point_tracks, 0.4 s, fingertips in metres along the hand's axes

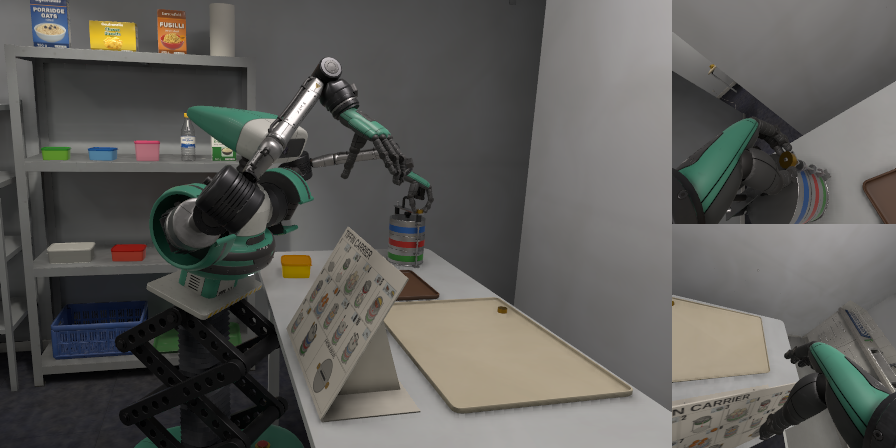R 74 -99 1134, -3 98 21, 92 11 -38, 96, tips 15 -12 123, 21 106 124, 4 106 125, -13 107 122, -28 104 102. L 289 -53 1933, -3 98 22, -95 3 -30, 23, tips 17 -29 124, 24 -67 125, 7 -68 125, -9 -40 63, -21 -39 57. Base. Camera 1312, 3 -98 -21
0: (373.7, 114.9, 1.109)
1: (344.8, 172.4, 1.156)
2: (398.3, 176.9, 1.112)
3 thumb: (0.015, -0.012, 0.123)
4 index: (0.021, 0.106, 0.124)
5 middle: (0.004, 0.106, 0.125)
6 ring: (-0.013, 0.107, 0.122)
7 little: (-0.028, 0.104, 0.102)
10: (420.3, 173.5, 1.907)
11: (412.4, 207.9, 1.927)
12: (423.7, 207.6, 1.940)
13 thumb: (0.017, -0.029, 0.124)
14 index: (0.024, -0.067, 0.125)
15 middle: (0.007, -0.068, 0.125)
16 ring: (-0.009, -0.040, 0.063)
17 little: (-0.021, -0.039, 0.057)
base: (0.000, 0.000, 0.000)

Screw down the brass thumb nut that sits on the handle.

0: (374.0, 115.0, 1.109)
1: (345.0, 172.5, 1.157)
2: (398.5, 177.0, 1.113)
10: (420.5, 173.7, 1.907)
11: (414.8, 208.6, 1.920)
12: (421.6, 207.4, 1.947)
13 thumb: (0.016, -0.034, 0.123)
14 index: (0.024, -0.065, 0.125)
15 middle: (0.006, -0.066, 0.125)
16 ring: (-0.010, -0.040, 0.064)
17 little: (-0.021, -0.039, 0.058)
